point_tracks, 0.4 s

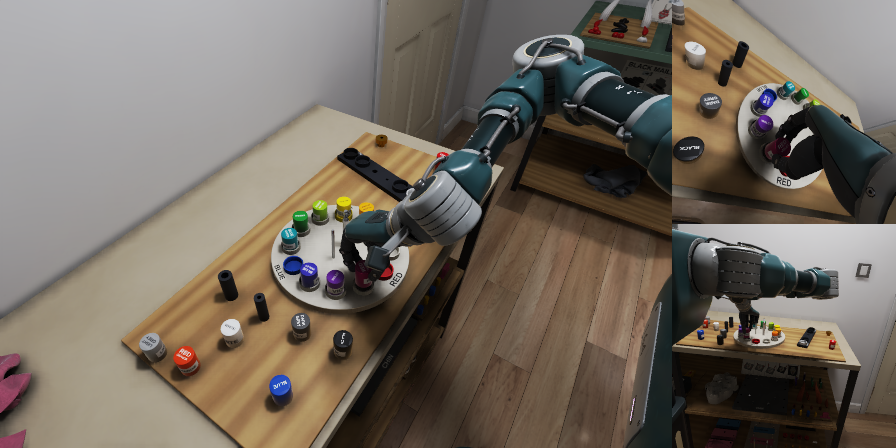R 48 75 672, 1 71 71, -72 -49 50, 22, tips 15 28 124, 24 65 126, 6 65 125, -10 42 56, -22 42 51. Base. Camera 609, -1 -71 -71
0: (366.8, 216.5, 0.587)
1: (372.8, 274.0, 0.661)
2: (354.2, 260.5, 0.682)
3: (0.015, 0.028, 0.124)
4: (0.024, 0.065, 0.126)
5: (0.006, 0.065, 0.125)
6: (-0.010, 0.042, 0.056)
7: (-0.022, 0.042, 0.051)
base: (0.000, 0.000, 0.000)

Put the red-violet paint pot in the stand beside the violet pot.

0: (366.9, 219.4, 0.592)
1: (369.6, 273.7, 0.670)
2: (357.6, 265.0, 0.684)
3: (0.018, 0.054, 0.115)
4: (0.021, 0.049, 0.120)
5: (0.006, 0.052, 0.120)
6: (-0.010, 0.042, 0.057)
